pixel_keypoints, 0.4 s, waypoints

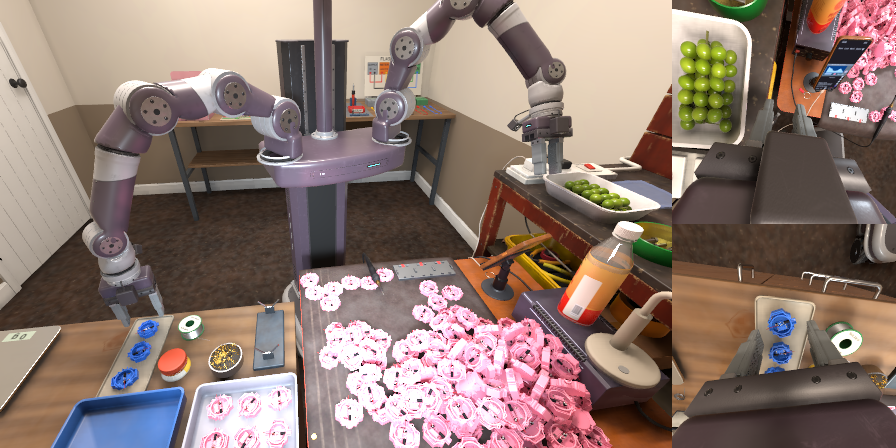R -464 218 724, -1 84 54, 90 -23 36, 62. L 520 -134 737, 7 100 5, -99 7 -13, 30. Base. Camera 1303, 0 -84 -54

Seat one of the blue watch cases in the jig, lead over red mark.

R294598527295661522328641527 L708344500 B500500500
